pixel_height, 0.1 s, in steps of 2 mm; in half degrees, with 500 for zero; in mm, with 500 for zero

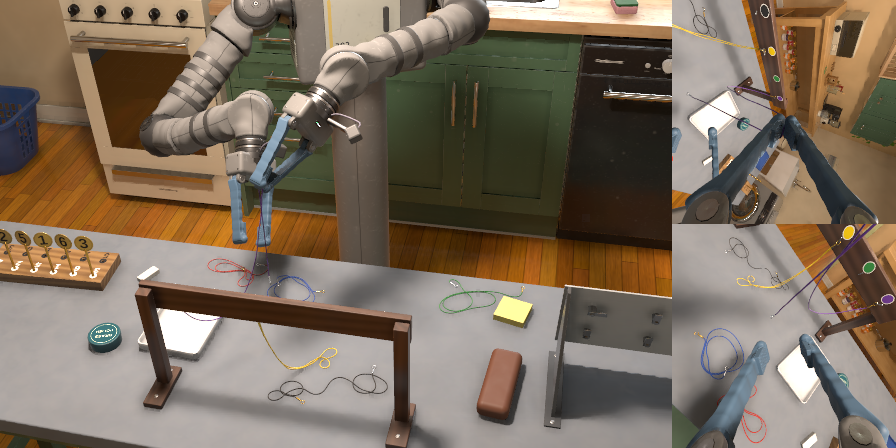R -216 980 1282, -2 69 -72, -62 -57 -54, 45. L -172 798 1201, -61 50 -62, -35 -87 -36, 0. Camera 1965, -3 60 80, 100 5 0

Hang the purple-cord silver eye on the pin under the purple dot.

R261244488496557472500 L261181583500500500500
